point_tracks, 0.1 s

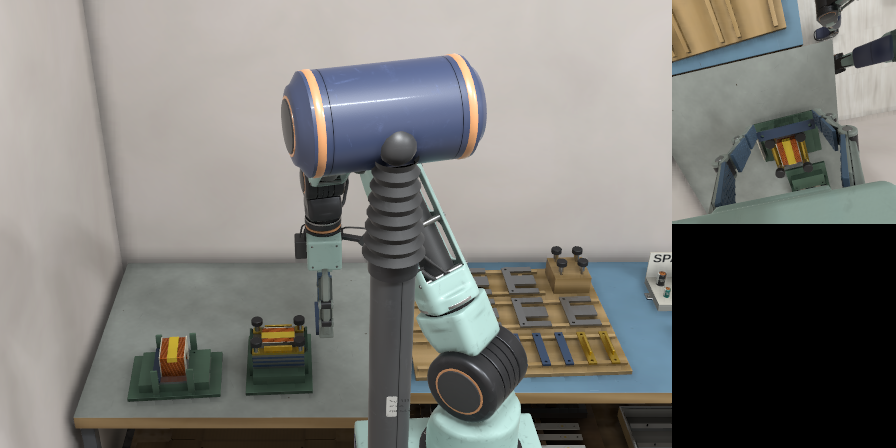R -20 162 1736, 1 86 52, 5 52 -86, 95. Base. Camera 1170, -1 -85 -52
0: (322.9, 256.5, 1.674)
1: (322.9, 293.0, 1.785)
2: (325.5, 330.2, 1.686)
base: (0.000, 0.000, 0.000)

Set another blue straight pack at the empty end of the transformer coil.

0: (288.8, 258.7, 1.668)
1: (290.1, 296.4, 1.776)
2: (291.2, 331.0, 1.686)
